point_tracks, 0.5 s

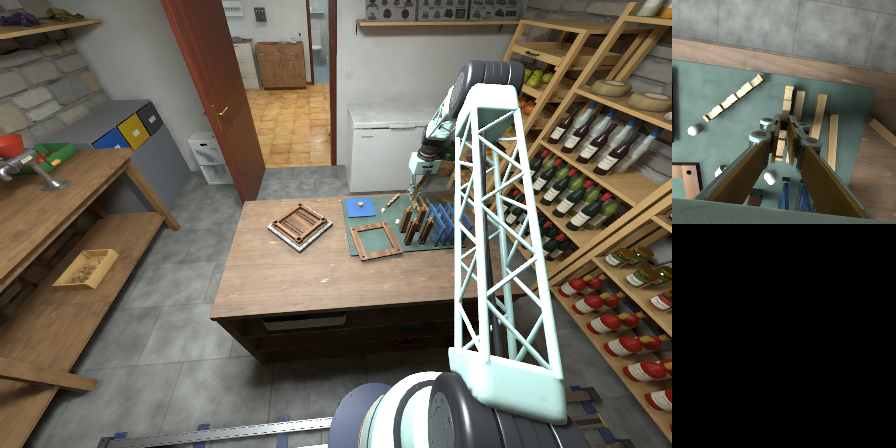R 426 -156 1229, 0 68 74, 100 -7 6, 11. Base. Head -5 47. Camera 1707, 0 -69 -73
0: (418.7, 176.3, 1.140)
1: (409.9, 194.7, 1.228)
2: (415.4, 194.3, 1.230)
base: (0.000, 0.000, 0.000)
head: (-0.080, 0.816)

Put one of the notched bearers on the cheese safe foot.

0: (402.1, 169.9, 1.086)
1: (395.4, 189.7, 1.173)
2: (399.0, 189.1, 1.176)
head: (-0.082, 0.816)
